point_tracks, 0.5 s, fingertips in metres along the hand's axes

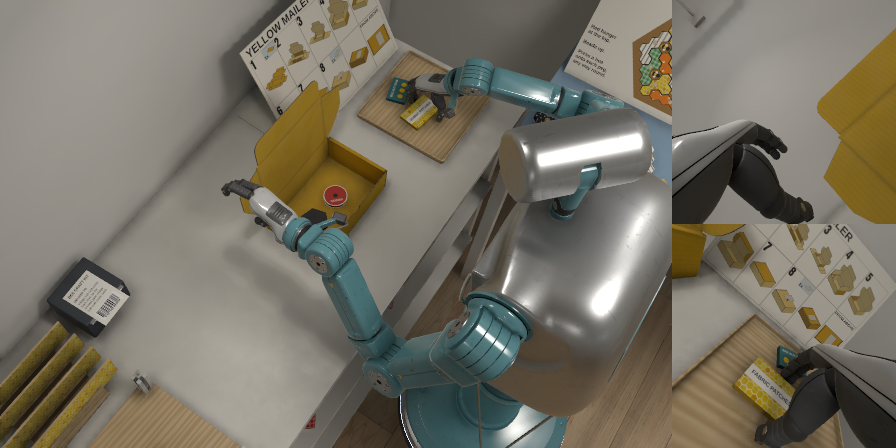R 222 -288 1904, -1 47 88, -72 -61 32, 71, tips 15 4 125, 21 89 125, 4 90 125. L -177 -38 1508, -59 -3 81, 57 69 44, 73, tips 15 -3 124, 21 -91 126, 4 -91 125. Base. Camera 2365, 1 -47 -88
0: (430.5, 75.7, 1.798)
1: (438.9, 117.1, 1.889)
2: (410.9, 96.3, 1.918)
3 thumb: (0.015, 0.004, 0.125)
4 index: (0.021, 0.089, 0.125)
5 middle: (0.004, 0.090, 0.125)
10: (277.0, 204.2, 1.411)
11: (259.4, 220.2, 1.529)
12: (229.8, 186.7, 1.488)
13 thumb: (0.015, -0.003, 0.124)
14 index: (0.021, -0.091, 0.126)
15 middle: (0.004, -0.091, 0.125)
base: (0.000, 0.000, 0.000)

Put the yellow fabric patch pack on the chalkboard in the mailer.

0: (430.4, 76.9, 1.801)
1: (433.8, 114.5, 1.897)
2: (415.6, 100.9, 1.916)
3 thumb: (0.015, 0.017, 0.124)
4 index: (0.021, 0.078, 0.125)
5 middle: (0.004, 0.082, 0.125)
10: (277.0, 204.2, 1.411)
11: (259.3, 220.2, 1.529)
12: (229.8, 186.7, 1.488)
14 index: (0.021, -0.091, 0.125)
